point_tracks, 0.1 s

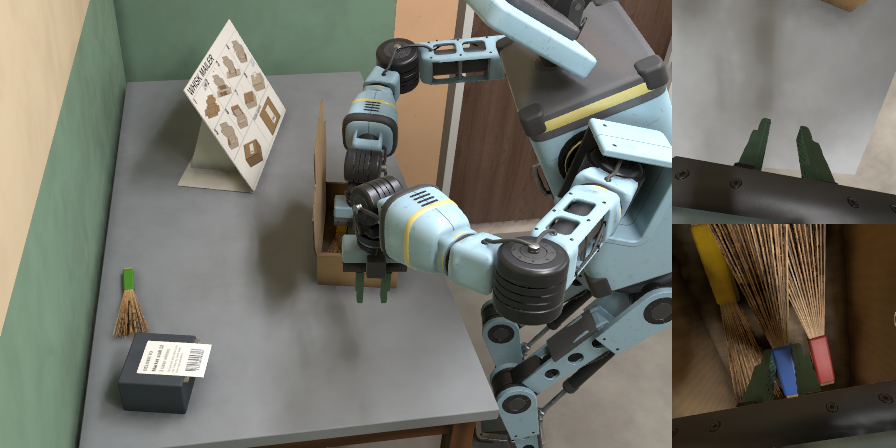R 50 51 1657, -2 80 59, 100 4 -2, 21. L 65 128 1381, -2 80 60, 100 0 4, 32. Base. Camera 1062, 2 -80 -60
0: (360.4, 201.0, 1.585)
1: (348.5, 246.1, 1.657)
2: (367.5, 246.9, 1.656)
10: (374.4, 241.6, 1.309)
11: (385.2, 293.8, 1.382)
12: (356.3, 293.8, 1.380)
base: (0.000, 0.000, 0.000)

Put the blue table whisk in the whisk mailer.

0: (360.3, 202.2, 1.587)
1: (346.0, 247.0, 1.659)
2: (370.0, 248.1, 1.658)
10: (374.4, 241.6, 1.309)
11: (385.2, 293.8, 1.382)
12: (356.4, 293.8, 1.380)
